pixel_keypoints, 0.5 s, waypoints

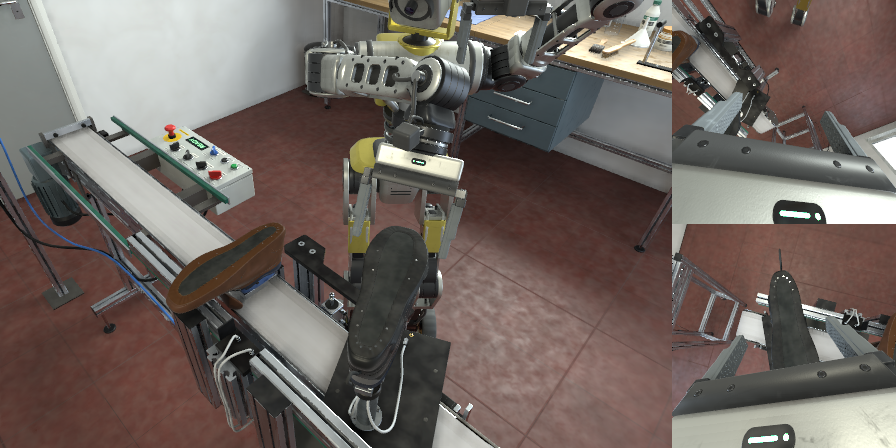R 89 19 629, -22 96 18, -95 -25 18, 110. L 279 -294 797, -1 76 65, 100 -1 2, 110. Camera 842, 1 -76 -65

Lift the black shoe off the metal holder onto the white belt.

R576441540 L675140500
